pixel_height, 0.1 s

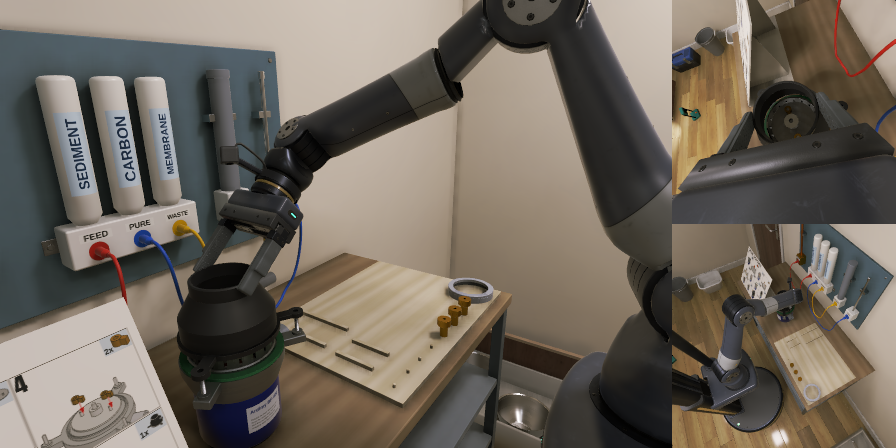R -156 220 504, -47 68 -56, -76 1 65, 89. Base. Camera 457, -1 29 96, 100 4 0

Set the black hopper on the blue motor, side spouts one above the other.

R225275235500500500490 B500500500
